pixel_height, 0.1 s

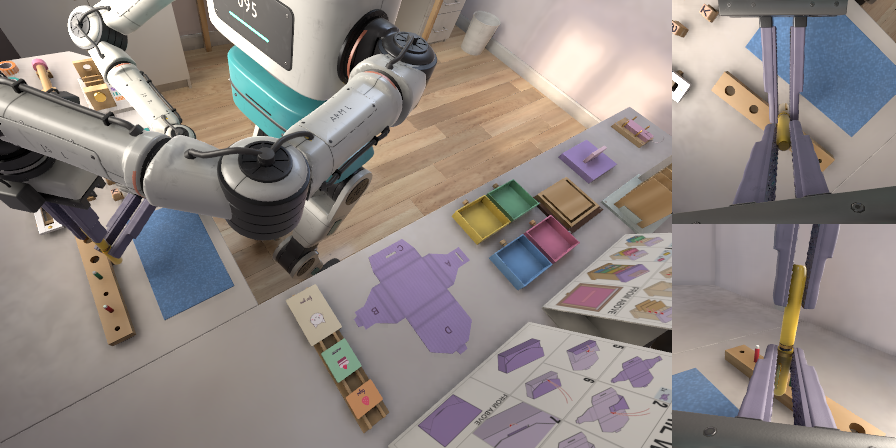R -325 582 270, -28 13 -95, -96 0 28, 16. L -326 512 264, -1 100 -2, 99 1 -15, 14. Base. Camera 661, 14 84 52, 99 -16 0

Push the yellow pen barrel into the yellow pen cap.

R109247080500500500494 L089231148499558498496 B500500500
